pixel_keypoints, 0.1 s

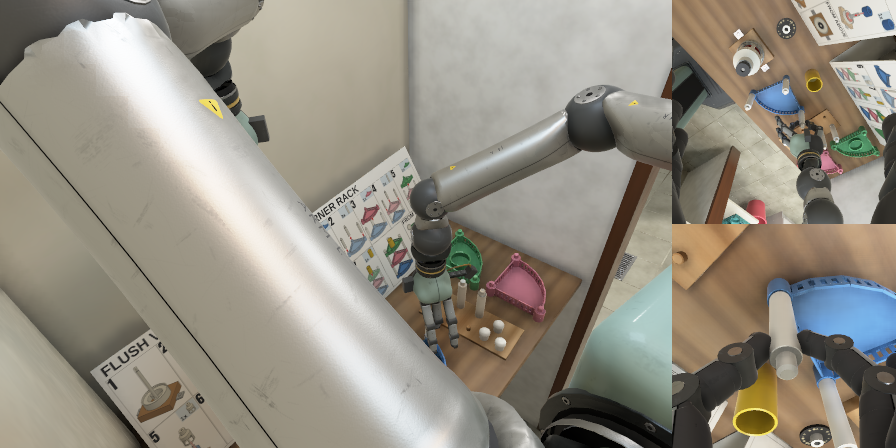R 205 202 978, 12 78 62, 22 59 -78, 12, tips 0 -16 143, 23 78 145, 0 15 145, -23 78 145. L -127 -26 644, 12 76 64, -9 -63 77, 126, tips 0 76 145, 23 -74 147, 0 -74 147, -23 -74 147. Base. Camera 916, -12 -76 -64

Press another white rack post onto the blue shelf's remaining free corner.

R593579504590632499593642508t500528485i500500500m500457471r500500500 L389361502 B500500500
